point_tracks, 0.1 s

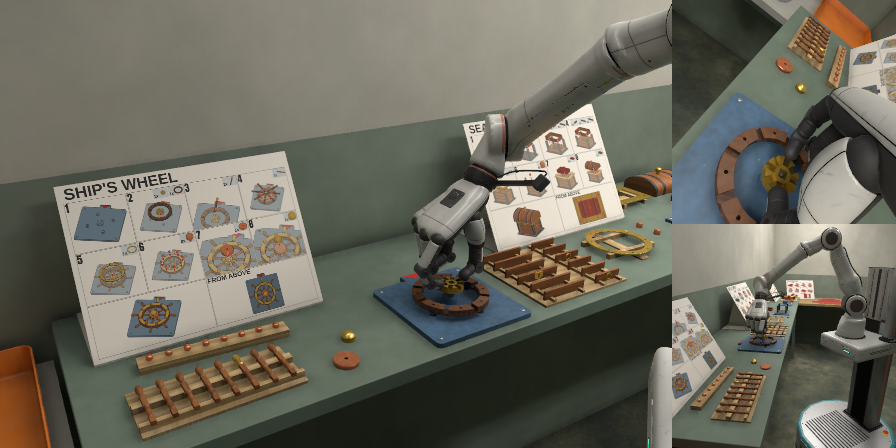R 214 115 1174, 5 93 37, -88 22 -43, 22, tips 24 36 156, 25 95 157, 9 64 89, -14 61 79, -31 59 72. Base. Camera 603, -1 -92 -38
0: (450.5, 224.9, 1.129)
1: (458.0, 281.1, 1.183)
2: (440.0, 286.9, 1.165)
3: (0.024, 0.036, 0.156)
4: (0.025, 0.095, 0.157)
5: (0.009, 0.064, 0.089)
6: (-0.014, 0.061, 0.079)
7: (-0.031, 0.059, 0.072)
base: (0.000, 0.000, 0.000)

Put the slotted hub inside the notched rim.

0: (450.5, 227.3, 1.131)
1: (454.7, 284.4, 1.182)
2: (443.2, 288.1, 1.170)
3: (0.026, 0.053, 0.149)
4: (0.027, 0.080, 0.151)
6: (-0.014, 0.060, 0.080)
7: (-0.030, 0.059, 0.072)
